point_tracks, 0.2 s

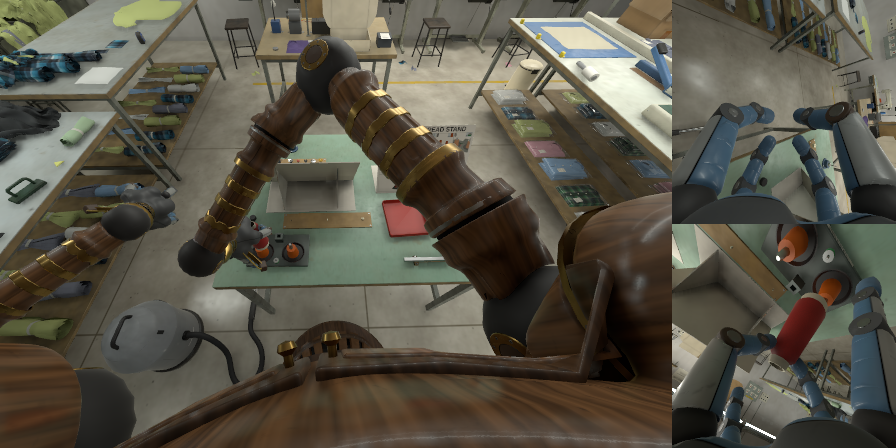R -277 14 735, -1 -19 98, -100 1 -1, 36, tips 0 -28 178, 127 0 173, 1 27 178, -116 0 177. L -594 -72 747, -44 -25 86, -54 -69 -48, 44, tips 0 32 179, 32 0 178, 0 -32 179, -32 0 179. Base. Head -11 58. Camera 869, 0 -52 -85
0: (235.0, 236.2, 0.617)
1: (259.2, 227.1, 0.735)
2: (242.1, 227.3, 0.735)
3: (0.000, -0.028, 0.178)
4: (0.127, 0.000, 0.173)
5: (0.001, 0.027, 0.178)
6: (-0.116, 0.000, 0.177)
10: (146.6, 208.0, 0.643)
11: (147.7, 194.0, 0.731)
12: (165.4, 208.2, 0.762)
13: (0.000, 0.032, 0.179)
14: (0.032, 0.000, 0.178)
15: (0.000, -0.032, 0.179)
16: (-0.032, 0.000, 0.179)
base: (0.000, 0.000, 0.000)
head: (-0.200, 1.020)

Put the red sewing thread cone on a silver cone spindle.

0: (233.6, 239.0, 0.633)
1: (253.5, 228.8, 0.751)
2: (240.9, 229.6, 0.749)
3: (0.000, -0.018, 0.174)
4: (0.129, 0.000, 0.171)
5: (0.000, 0.014, 0.172)
10: (146.5, 208.0, 0.643)
11: (147.6, 193.9, 0.731)
12: (165.4, 208.2, 0.762)
head: (-0.201, 1.020)
